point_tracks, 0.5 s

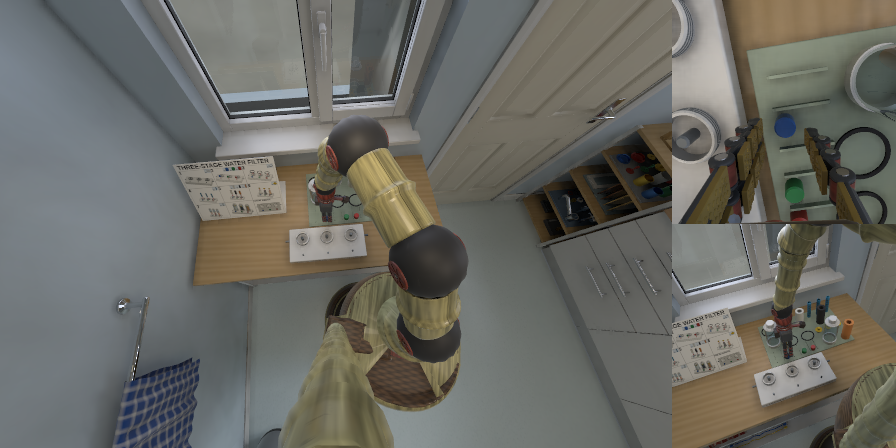R -41 -46 1074, 0 36 93, 1 -93 36, 42. Camera 1059, 0 -36 -93
0: (325.6, 202.3, 0.962)
1: (326.4, 219.4, 1.063)
2: (326.7, 207.5, 1.085)

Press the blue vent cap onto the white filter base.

0: (325.6, 204.2, 0.981)
1: (326.5, 217.5, 1.088)
2: (326.6, 212.4, 1.098)
